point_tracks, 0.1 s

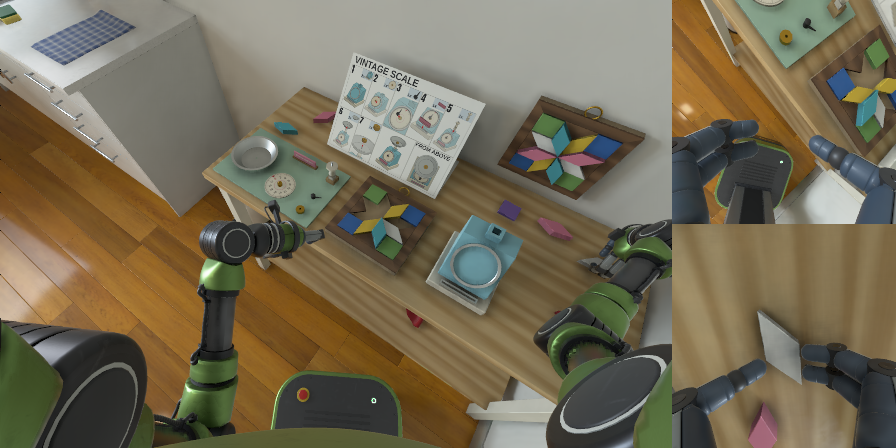R 723 105 869, 0 51 86, -60 68 -41, 33, tips 0 -26 129, 12 25 131, -12 25 131. L -93 50 762, 13 17 98, 96 -25 -8, 48, tips 0 33 130, 12 -32 131, -12 -32 131. Base. Camera 1621, 0 -51 -86
0: (632.8, 240.9, 0.766)
1: (600.0, 254.1, 0.880)
2: (594.8, 268.3, 0.858)
3: (0.000, -0.026, 0.129)
4: (0.012, 0.025, 0.131)
5: (-0.012, 0.025, 0.131)
10: (281.9, 237.6, 0.645)
11: (310.0, 240.0, 0.760)
12: (283.1, 247.0, 0.765)
13: (0.000, 0.033, 0.130)
14: (0.012, -0.032, 0.131)
15: (-0.012, -0.032, 0.131)
base: (0.000, 0.000, 0.000)

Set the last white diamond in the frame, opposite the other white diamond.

0: (629.4, 242.9, 0.775)
1: (597.3, 255.8, 0.889)
2: (592.2, 269.9, 0.867)
3: (0.000, -0.025, 0.129)
10: (282.0, 237.5, 0.645)
11: (310.1, 240.0, 0.760)
12: (283.1, 247.0, 0.765)
